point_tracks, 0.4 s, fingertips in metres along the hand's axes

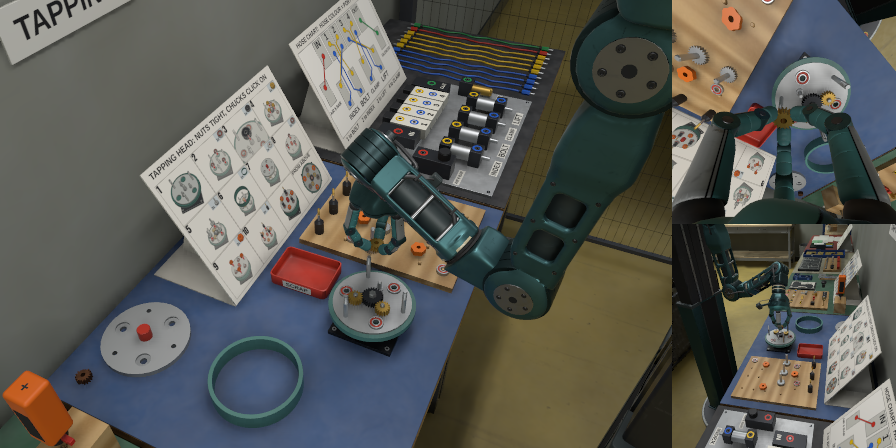R 70 31 1012, 0 73 69, -32 65 -69, 17, tips 0 -17 152, 15 8 152, -14 8 152. Base. Camera 846, -1 -73 -68
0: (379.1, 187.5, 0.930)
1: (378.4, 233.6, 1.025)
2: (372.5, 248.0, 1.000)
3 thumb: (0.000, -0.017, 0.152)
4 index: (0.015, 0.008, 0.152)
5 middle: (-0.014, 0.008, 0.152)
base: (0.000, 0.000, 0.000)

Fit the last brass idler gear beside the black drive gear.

0: (383.1, 222.1, 0.943)
1: (382.1, 268.1, 1.032)
2: (377.0, 276.5, 1.017)
3 thumb: (0.000, -0.006, 0.146)
4 index: (0.000, -0.001, 0.143)
5 middle: (0.000, 0.000, 0.144)
